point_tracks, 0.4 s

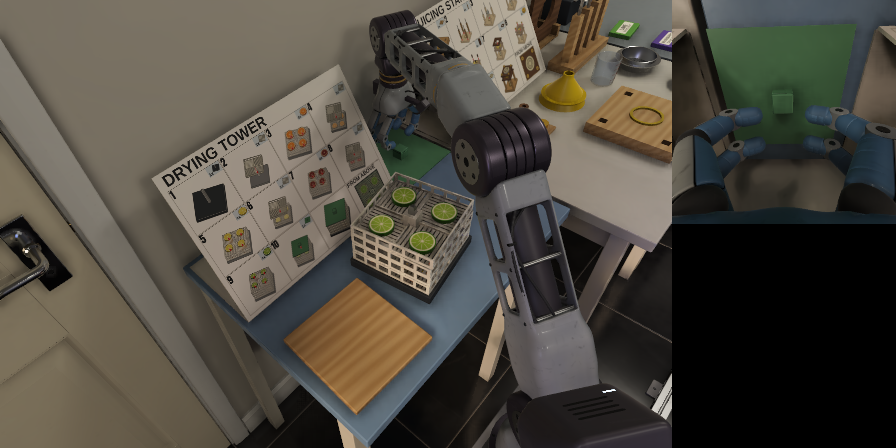R 134 -197 1112, 9 67 74, -69 58 -44, 42, tips 18 -29 131, 18 29 131, -18 29 130, -18 -29 130. Camera 1538, -9 -68 -73
0: (392.8, 92.4, 1.024)
1: (401.3, 131.0, 1.126)
2: (384.4, 144.4, 1.098)
3: (0.018, -0.029, 0.131)
4: (0.018, 0.029, 0.131)
5: (-0.018, 0.029, 0.130)
6: (-0.018, -0.029, 0.130)

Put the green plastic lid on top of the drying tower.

0: (392.8, 104.0, 1.046)
1: (401.2, 141.1, 1.147)
2: (384.6, 154.4, 1.120)
5: (-0.018, 0.028, 0.130)
